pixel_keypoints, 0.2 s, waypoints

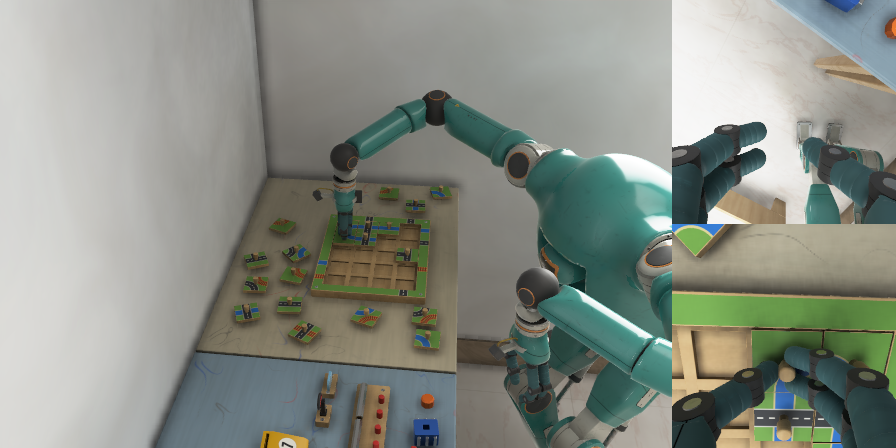R 23 23 2037, 1 81 58, 5 -58 81, 3, tips 0 -12 145, 12 9 147, -12 8 147. L 351 305 1421, 2 83 55, -37 -51 78, 27, tips 0 23 145, 12 -21 146, -12 -21 146. Base. Camera 1199, -2 -83 -56

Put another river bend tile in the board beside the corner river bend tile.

R507457501507515502508510499t500502499i500498499m500499500 L691669500676726502692754498t500500500i500500500m500500500
